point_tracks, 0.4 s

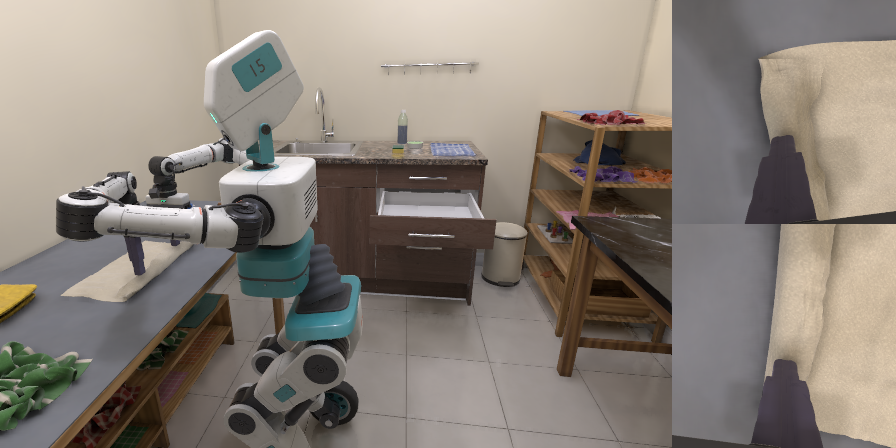R -544 60 1361, 2 94 35, -99 -4 16, 0. L -569 133 1165, 2 94 35, -99 -4 17, 0. Base. Camera 1351, -2 -94 -35
0: (168.3, 206.9, 1.319)
1: (177.0, 240.7, 1.359)
2: (171.5, 240.5, 1.362)
10: (130.3, 230.5, 1.123)
11: (135.5, 268.8, 1.166)
12: (141.8, 269.2, 1.163)
base: (0.000, 0.000, 0.000)

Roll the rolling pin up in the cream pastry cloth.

0: (170.2, 213.2, 1.326)
1: (178.8, 246.6, 1.366)
2: (173.4, 246.4, 1.369)
10: (133.0, 237.5, 1.130)
11: (138.2, 275.4, 1.174)
12: (144.5, 275.8, 1.170)
base: (0.000, 0.000, 0.001)
